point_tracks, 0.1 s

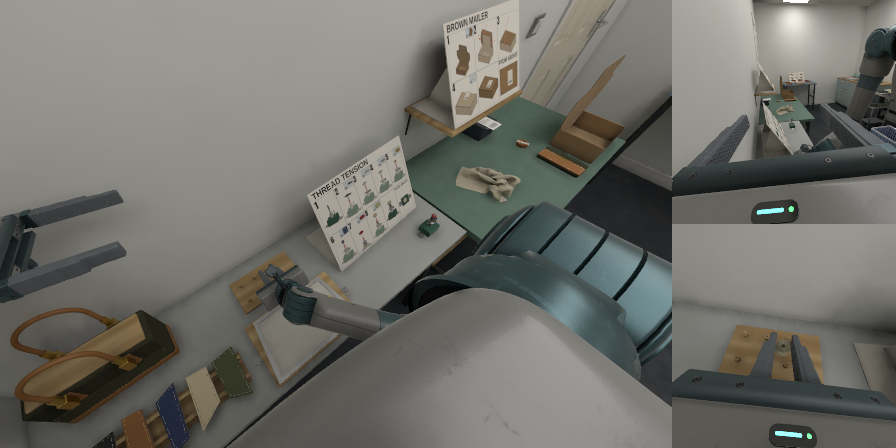R -212 147 833, -51 -15 85, 78 -50 38, 25. L -356 -3 429, 86 -36 36, 51 61 -61, 128. Camera 832, 0 -60 -80
0: (279.4, 283.6, 0.732)
1: (259.8, 274.7, 0.825)
2: (272.6, 266.4, 0.842)
10: (14.2, 251.2, 0.386)
11: (111.9, 252.8, 0.384)
12: (111.2, 195.7, 0.474)

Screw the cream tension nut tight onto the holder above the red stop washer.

0: (294.0, 283.3, 0.717)
1: (280.2, 269.0, 0.821)
2: (286.6, 265.8, 0.827)
10: (13.9, 251.3, 0.385)
11: (111.8, 252.9, 0.384)
12: (111.0, 195.7, 0.474)
